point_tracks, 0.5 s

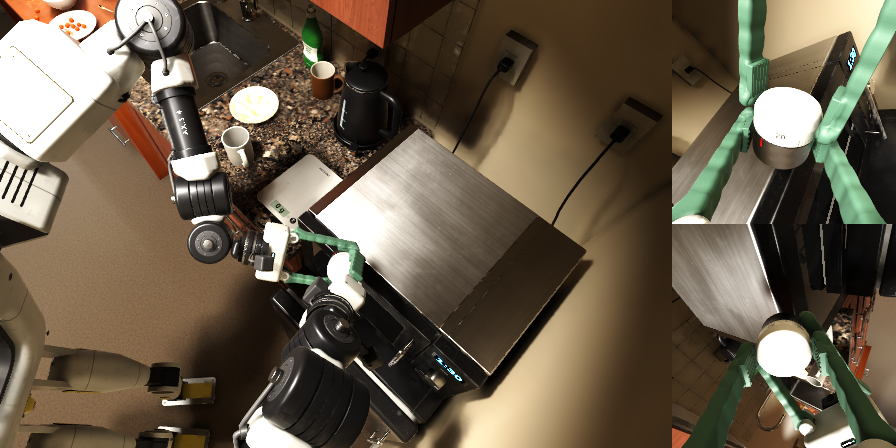R 13 88 721, 12 -26 96, -64 71 28, 60. L 18 79 759, 96 20 20, -25 93 28, 59. Camera 1912, 1 -46 -89
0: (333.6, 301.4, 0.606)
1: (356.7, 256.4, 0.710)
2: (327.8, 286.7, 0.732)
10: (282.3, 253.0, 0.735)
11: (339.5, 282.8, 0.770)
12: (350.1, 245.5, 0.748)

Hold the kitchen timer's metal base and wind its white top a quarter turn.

0: (333.6, 301.1, 0.606)
1: (361.9, 250.9, 0.706)
2: (322.9, 291.3, 0.736)
10: (281.9, 252.8, 0.734)
11: (340.0, 280.1, 0.767)
12: (349.1, 247.4, 0.748)
